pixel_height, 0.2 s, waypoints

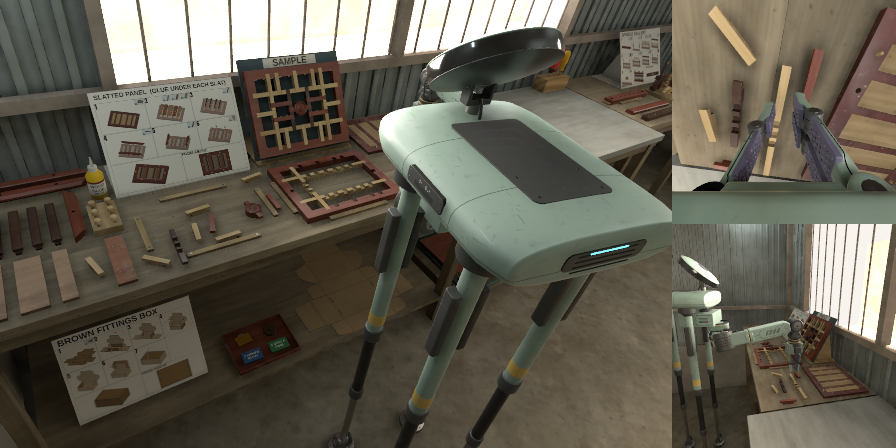R 384 784 1466, 0 100 0, -69 0 73, 22. Base. Camera 861, 7 63 77, 99 -11 0

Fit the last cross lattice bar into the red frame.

R426141073500515500500 B500500500
